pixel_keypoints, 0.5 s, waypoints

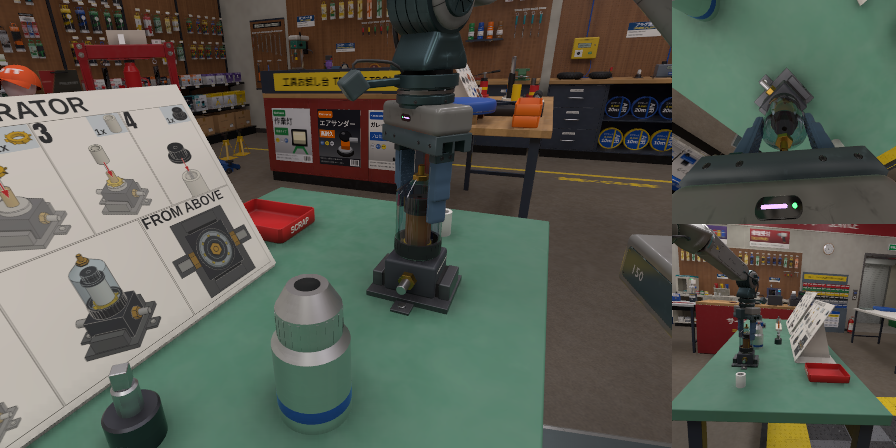R 104 -25 485, 3 92 39, -39 -34 85, 57. Camera 1085, -3 -92 -38

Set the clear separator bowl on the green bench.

R593179384600367394578354396
